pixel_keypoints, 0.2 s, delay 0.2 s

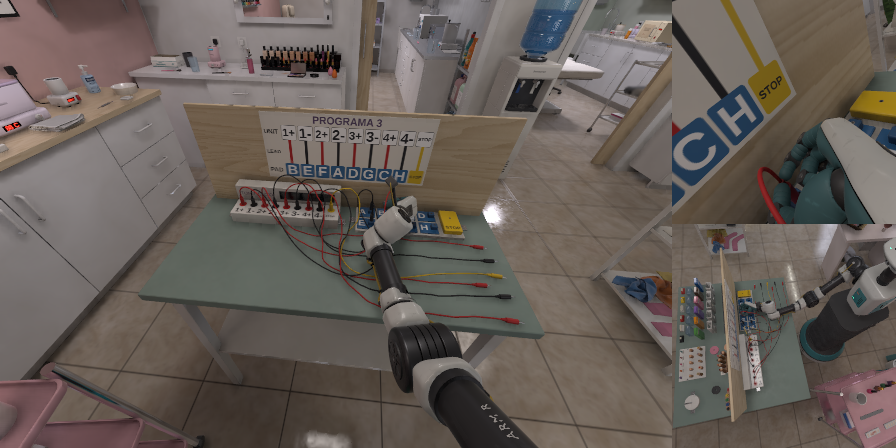R 183 -74 842, -29 -19 94, 94 -22 25, 0, tips 18 35 107, 19 54 109, 6 43 74, -10 40 66, -21 39 60. Base. Head -6 35. Camera 567, 1 -74 -67

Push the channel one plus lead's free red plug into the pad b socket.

R575472500t502519488i504483487m500500497r500500497l500500497 B500500500
